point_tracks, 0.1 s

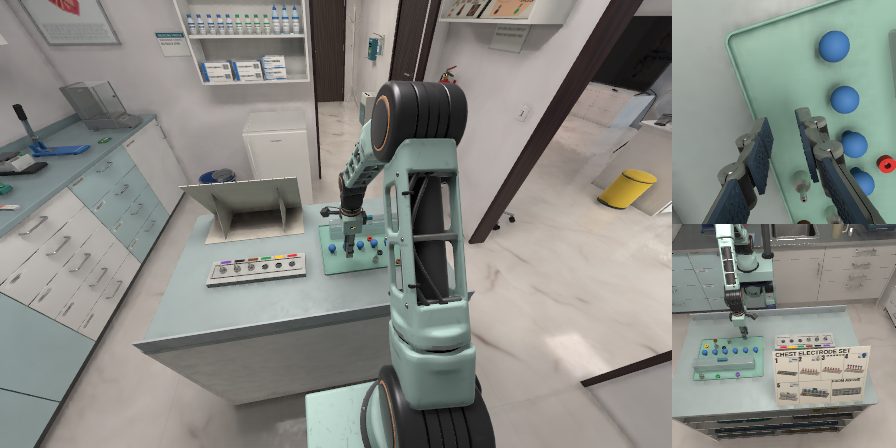R 46 91 817, 0 73 68, -14 -67 73, 26. Base. Camera 1573, 0 -73 -68
0: (348.9, 224.0, 0.736)
1: (348.7, 252.9, 0.801)
2: (346.5, 243.4, 0.834)
base: (0.000, 0.000, 0.000)

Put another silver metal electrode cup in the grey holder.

0: (364.7, 223.3, 0.741)
1: (363.4, 252.1, 0.805)
2: (360.6, 242.7, 0.839)
